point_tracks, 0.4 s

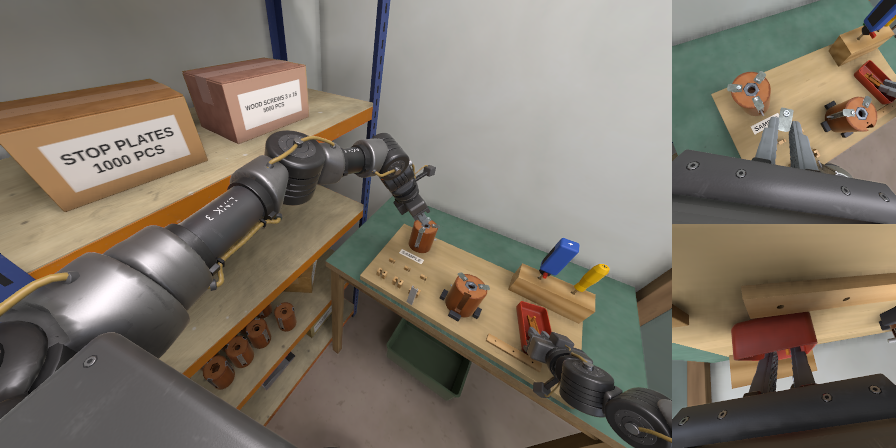R 556 303 686, 32 -7 94, -92 -27 29, 18. L 263 -18 763, 55 53 64, 22 65 -73, 15. Base. Camera 740, 0 -74 -67
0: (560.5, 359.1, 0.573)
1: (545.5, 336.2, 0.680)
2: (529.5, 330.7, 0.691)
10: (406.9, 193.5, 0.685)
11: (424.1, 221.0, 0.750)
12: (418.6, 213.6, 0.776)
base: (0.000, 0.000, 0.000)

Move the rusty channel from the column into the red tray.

0: (557.9, 361.5, 0.579)
1: (546.6, 339.5, 0.685)
2: (524.5, 331.9, 0.700)
10: (406.8, 193.5, 0.686)
11: (422.8, 219.3, 0.756)
12: (419.7, 215.2, 0.770)
base: (0.000, 0.000, -0.001)
